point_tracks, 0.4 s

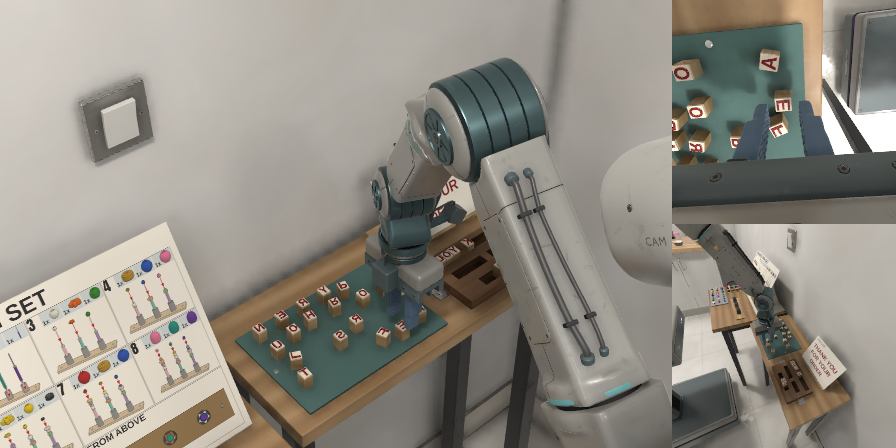R 96 128 1407, 3 77 64, 63 48 -61, 27. Base. Camera 1056, -3 -76 -64
0: (402.9, 249.5, 1.330)
1: (390.9, 303.5, 1.421)
2: (413.0, 321.1, 1.393)
base: (0.000, 0.000, 0.000)

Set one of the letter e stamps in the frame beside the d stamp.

0: (400.5, 254.0, 1.332)
1: (388.6, 307.9, 1.423)
2: (410.6, 325.4, 1.395)
